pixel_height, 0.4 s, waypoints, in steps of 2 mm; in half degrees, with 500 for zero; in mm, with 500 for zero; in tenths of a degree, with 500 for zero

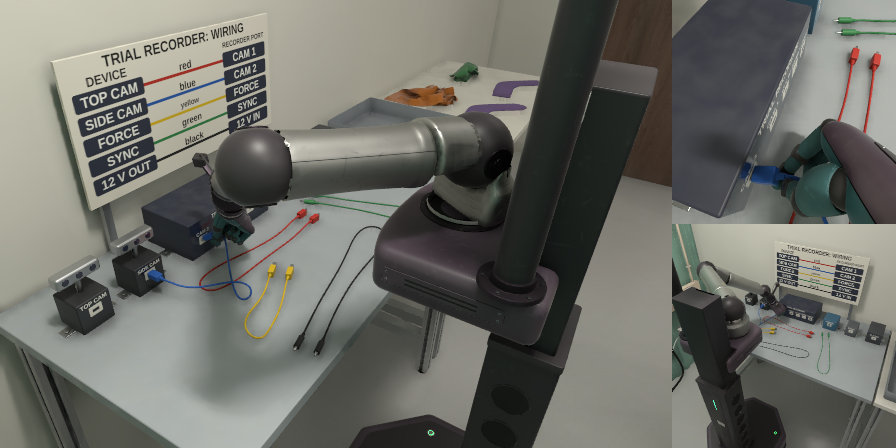R -253 654 948, -55 83 -1, 49 34 80, 0, tips 9 51 120, 18 48 122, 7 44 64, -10 41 57, -21 40 52. Base. Camera 1502, 2 54 84, 100 -3 0

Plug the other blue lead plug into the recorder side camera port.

R211239424500500500501t509517492i503482490m500501498r499501499l500501499 B500500500
